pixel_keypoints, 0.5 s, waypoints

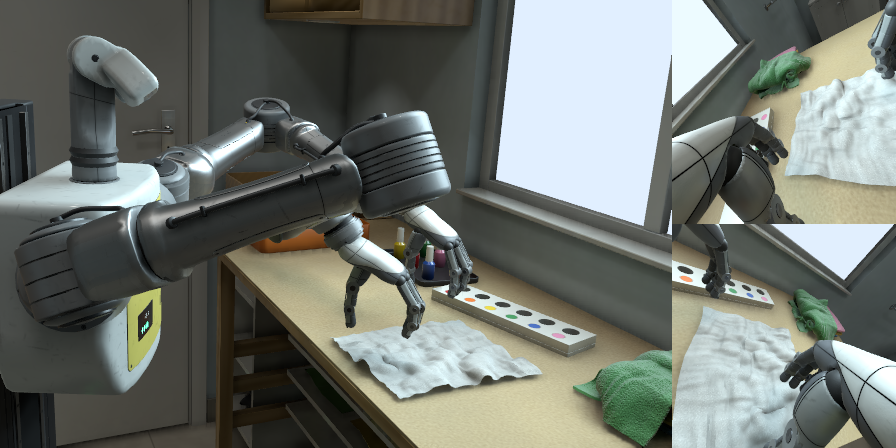R 70 159 1167, -6 97 25, 98 10 -16, 75, tips 11 5 134, 25 96 135, 6 97 135, -12 97 131. L 181 115 1365, -6 97 25, -85 -18 49, 75, tips 11 -5 134, 25 -96 135, 7 -96 135, -12 -97 131. Base. Camera 517, 5 -97 -25

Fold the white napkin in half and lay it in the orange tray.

R602556465568665452623663481t500500500i500500500m500500500r500500500 L581504472549596453603599491t500500500i500500500m500500500r500500500 B500500500
